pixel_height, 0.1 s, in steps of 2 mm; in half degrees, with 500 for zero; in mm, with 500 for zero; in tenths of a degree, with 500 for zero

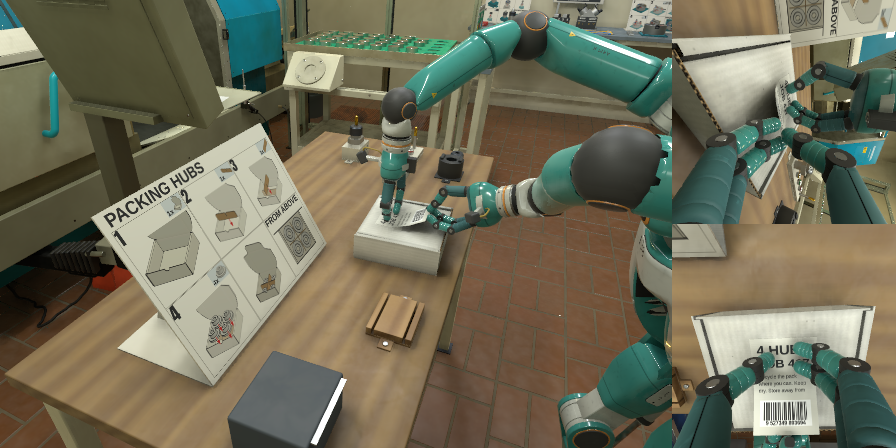R 124 485 852, -2 100 -1, 35 2 94, 19, tips 0 -19 145, 12 18 146, -12 18 146. L 212 464 816, -73 44 52, -30 -90 33, 0, tips 0 5 145, 12 -11 146, -12 -4 146. Base. Camera 1422, 0 52 85, 100 -1 0

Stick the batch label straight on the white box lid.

R389212465500500499501t500499501i500500502m500500501 L432209480500500500500t500499500i500501500m500502500 B500500500
